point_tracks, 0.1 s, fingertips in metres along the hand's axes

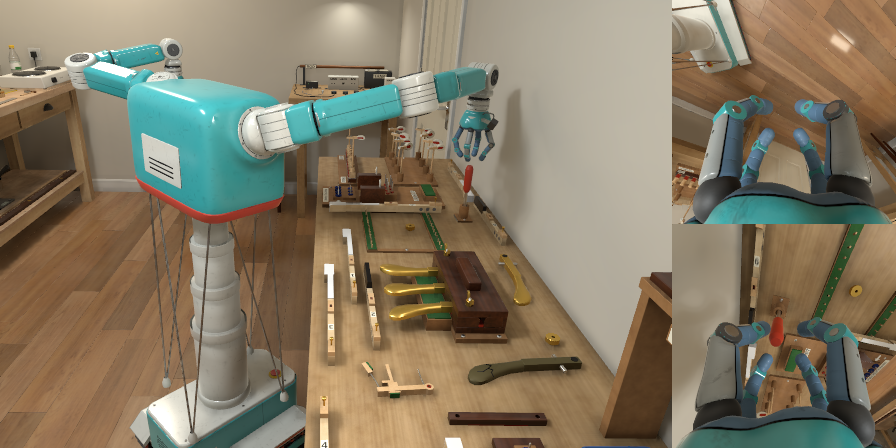R 378 -193 1440, -2 91 41, -86 -23 46, 44, tips 0 -29 123, 28 0 123, 0 28 123, -28 0 123. L -568 -404 1851, -2 91 42, -98 -10 18, 37, tips 0 25 123, 25 0 123, 0 -25 123, -25 0 123. Base. Camera 1460, 2 -91 -41
0: (476.1, 110.8, 1.392)
1: (481.6, 155.7, 1.426)
2: (459.2, 152.0, 1.455)
3 thumb: (0.000, -0.029, 0.123)
4 index: (0.028, 0.000, 0.123)
5 middle: (0.000, 0.028, 0.123)
6 ring: (-0.028, 0.000, 0.123)
10: (172.9, 76.1, 1.801)
11: (169.4, 109.9, 1.856)
12: (184.0, 110.9, 1.846)
13 thumb: (0.000, 0.025, 0.123)
14 index: (0.025, 0.000, 0.123)
15 middle: (0.000, -0.025, 0.123)
16 ring: (-0.025, 0.000, 0.123)
base: (0.000, 0.000, 0.000)

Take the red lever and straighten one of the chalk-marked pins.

0: (476.4, 111.1, 1.392)
1: (481.9, 156.0, 1.427)
2: (459.6, 152.3, 1.456)
6 ring: (-0.029, 0.000, 0.123)
10: (173.4, 76.2, 1.803)
11: (169.9, 110.0, 1.857)
12: (184.6, 111.0, 1.847)
base: (0.010, -0.002, 0.039)
